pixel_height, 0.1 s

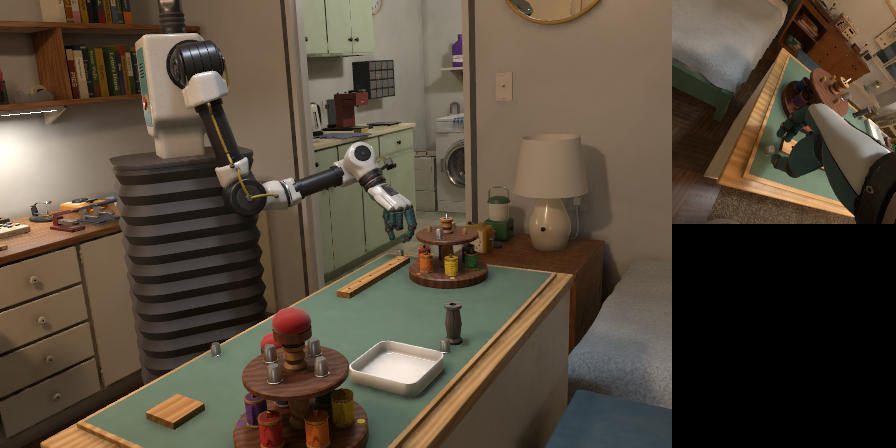R 132 412 1511, 0 100 0, 75 0 -66, 27, tips 15 25 125, 24 67 125, 6 68 125, -10 41 66, -22 39 59. Base. Camera 479, -2 24 97, 100 7 0

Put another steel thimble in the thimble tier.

R398239056500500500499t500501500i500500500m500500500r500499499l500500500 B500500500
